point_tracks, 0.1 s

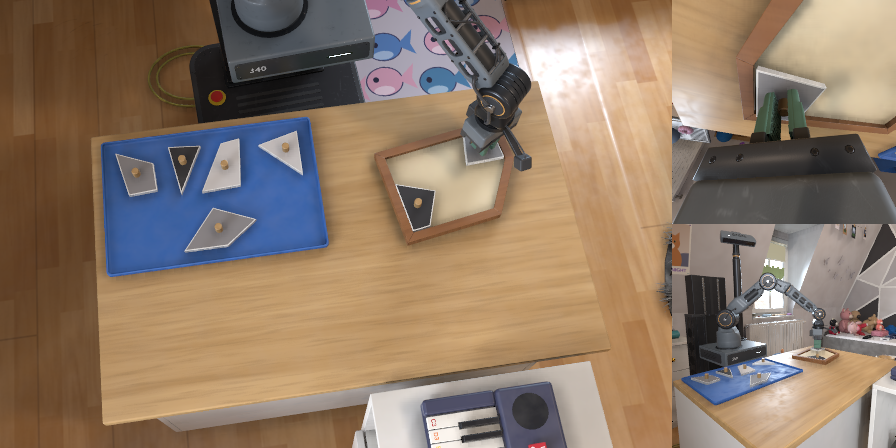R 281 -156 1542, -2 37 93, -78 58 -24, 13. Camera 1420, 1 -37 -93
0: (494.8, 109.9, 1.430)
1: (488.6, 136.6, 1.546)
2: (476.0, 146.0, 1.538)

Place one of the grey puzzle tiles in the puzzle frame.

0: (494.6, 110.8, 1.436)
1: (486.3, 139.0, 1.550)
2: (478.5, 144.8, 1.545)
